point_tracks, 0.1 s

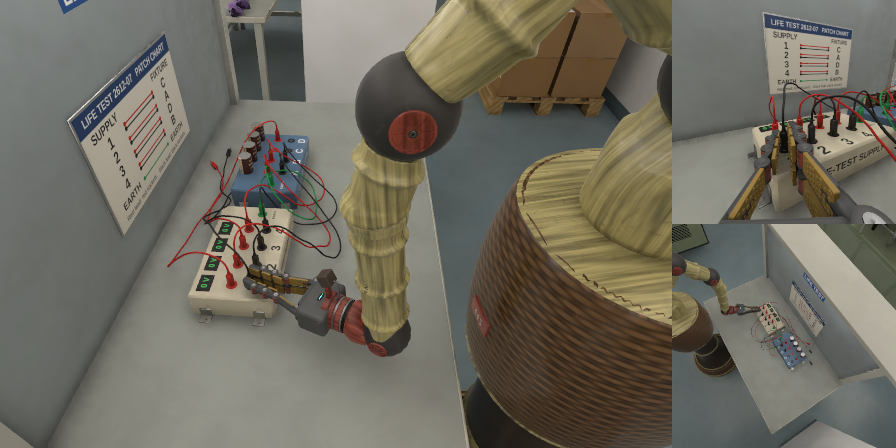R -158 110 828, -88 -26 39, 47 -60 65, 11. Base. Camera 730, 0 -73 -68
0: (307.0, 299.6, 0.781)
1: (249.9, 284.6, 0.818)
2: (259.2, 273.9, 0.838)
base: (0.000, 0.000, 0.000)

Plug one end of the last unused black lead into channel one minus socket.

0: (307.0, 299.0, 0.780)
1: (248.2, 285.7, 0.813)
2: (260.8, 271.0, 0.840)
